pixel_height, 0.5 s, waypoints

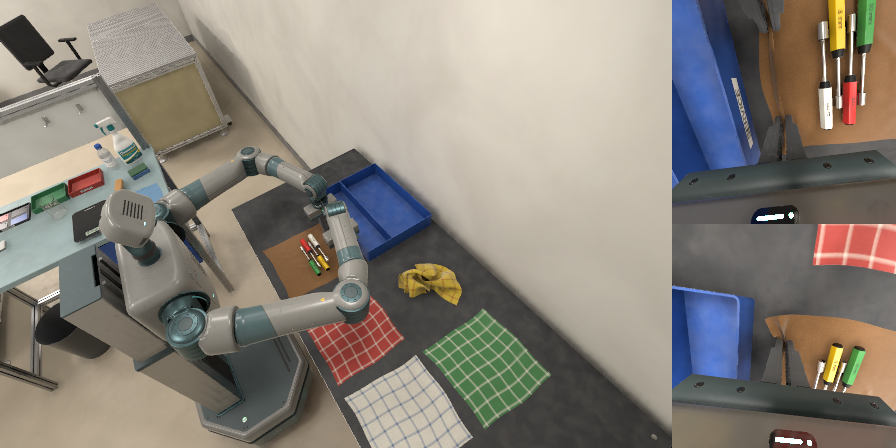R -115 1137 779, 1 100 1, -86 1 -51, 7. L -193 1137 914, 1 100 0, -86 1 -51, 7. Base. Camera 1150, -10 77 63, 99 13 0

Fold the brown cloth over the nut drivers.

R344254009499500501499 L326229008500500501499 B500500500
